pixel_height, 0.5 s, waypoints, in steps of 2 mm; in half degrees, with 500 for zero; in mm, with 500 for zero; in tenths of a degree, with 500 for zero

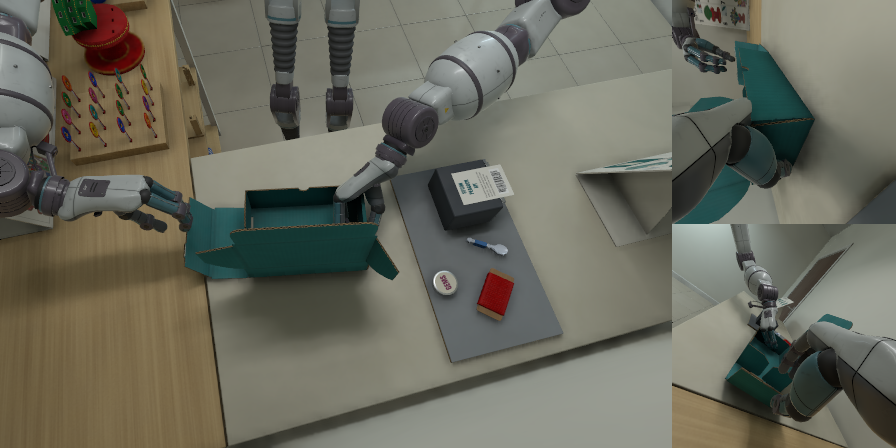R -283 696 306, 46 88 -10, 89 -45 7, 38, tips 21 29 153, 30 87 155, 6 87 154. L 88 787 317, 16 63 -76, 99 -6 16, 3, tips 20 -46 152, 28 -70 153, 5 -70 153. Base. Camera 1633, 4 92 40, 100 -4 0

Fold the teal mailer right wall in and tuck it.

R190229444501500501486t500506500i500491500m500491500 L362237419498501500497t505473489i500516494m501509496 B500500500
